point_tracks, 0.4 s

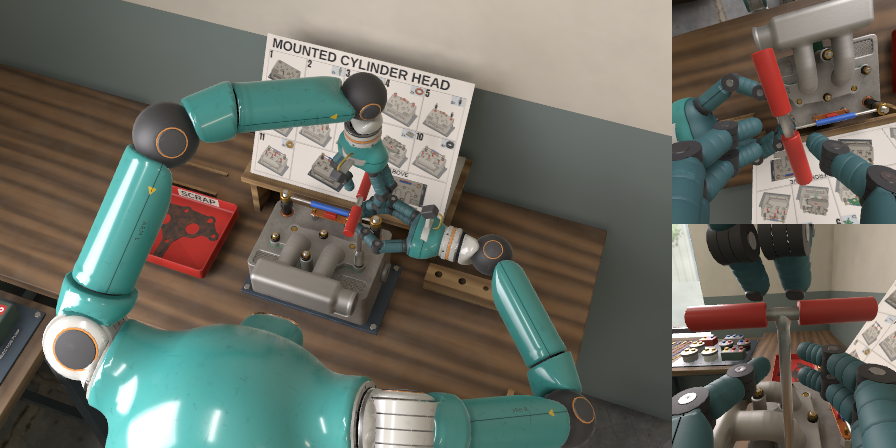R 50 -8 1522, -94 -27 20, 33 -77 54, 22, tips 0 -20 145, 12 19 147, -12 19 146. L 45 -56 1468, 2 58 82, -79 -49 36, 36, tips 0 27 146, 12 -26 147, -12 -26 147. Base. Camera 1531, -2 -58 -82
0: (427.5, 236.3, 1.498)
1: (359.2, 227.4, 1.511)
2: (366.5, 209.4, 1.533)
3: (0.000, -0.020, 0.145)
4: (0.012, 0.019, 0.147)
5: (-0.012, 0.019, 0.146)
10: (361.8, 145.1, 1.370)
11: (348.2, 182.8, 1.478)
12: (374.4, 198.2, 1.458)
13: (0.000, 0.027, 0.146)
14: (0.012, -0.026, 0.147)
15: (-0.012, -0.026, 0.147)
base: (0.000, 0.000, 0.000)

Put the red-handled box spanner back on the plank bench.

0: (428.9, 231.6, 1.505)
1: (360.3, 227.6, 1.512)
2: (365.7, 209.1, 1.535)
10: (362.3, 155.4, 1.390)
11: (351.9, 189.5, 1.501)
12: (371.6, 209.5, 1.475)
13: (0.000, 0.027, 0.145)
14: (0.012, -0.026, 0.146)
15: (-0.012, -0.025, 0.146)
